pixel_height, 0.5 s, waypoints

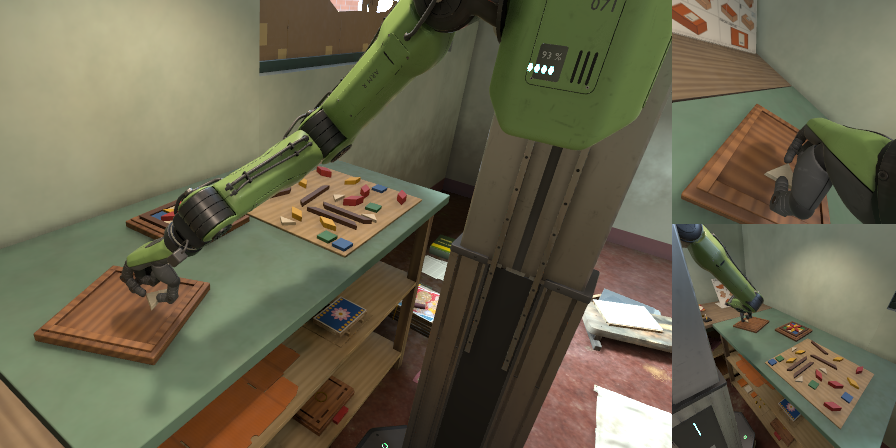R -289 516 630, -4 100 1, -96 -4 27, 12, tips 17 27 107, 18 65 109, 6 44 68, -10 41 60. Base. Camera 572, 4 47 88, 100 -9 0

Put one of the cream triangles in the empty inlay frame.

R154298054500498500488t500501499i500495498m500500501r500500500 B500500499
